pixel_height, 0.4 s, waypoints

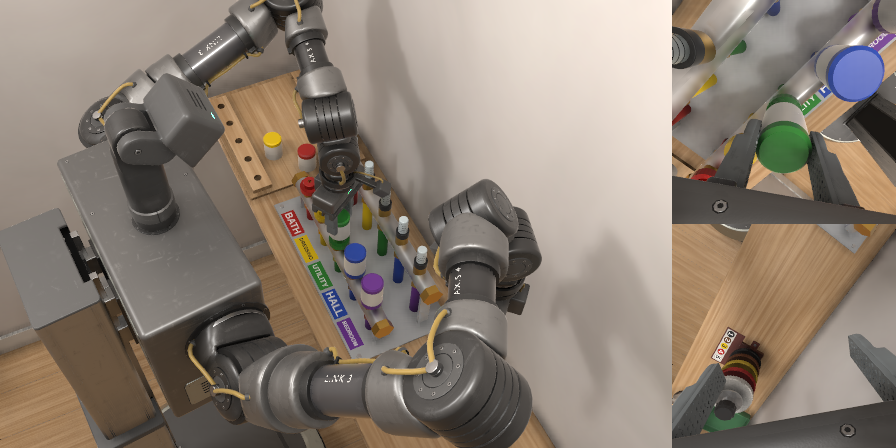R 207 1035 565, 0 100 0, 34 0 94, 110. L -6 1244 911, 1 100 0, -55 0 -84, 40. Base. Camera 1422, -1 81 59, 100 1 0

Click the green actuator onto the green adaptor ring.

R483324387 L338220176500500500490 B500500500
